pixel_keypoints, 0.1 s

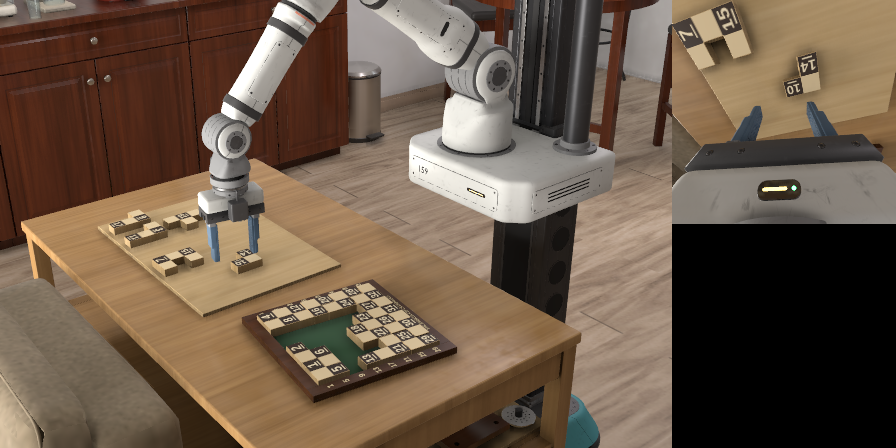R -188 48 1698, 2 90 43, 90 -20 40, 64. Base. Camera 835, -2 -90 -43

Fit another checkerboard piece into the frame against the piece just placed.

R373435526355524531399518519 B500500500
